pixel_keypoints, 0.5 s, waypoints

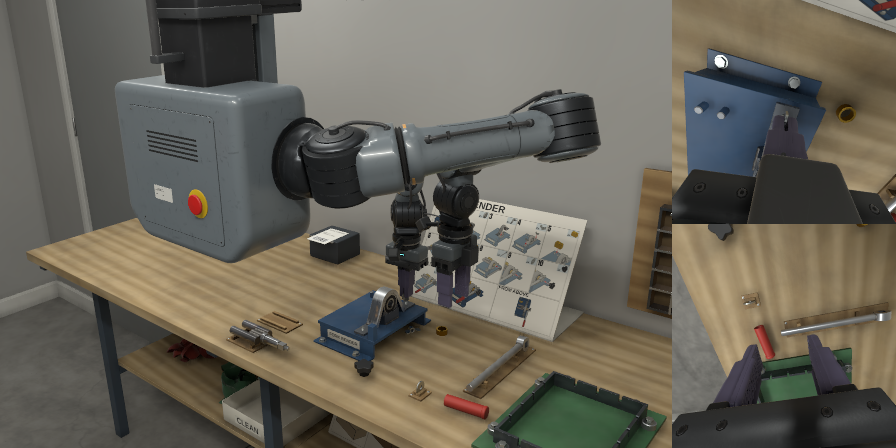R 240 144 1382, 4 94 34, 66 -28 70, 52. L 176 168 1695, 3 94 33, 81 18 -56, 2. Base. Camera 818, -3 -94 -34

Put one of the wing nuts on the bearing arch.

R617522500 L569537501572603503566602499 B500500500
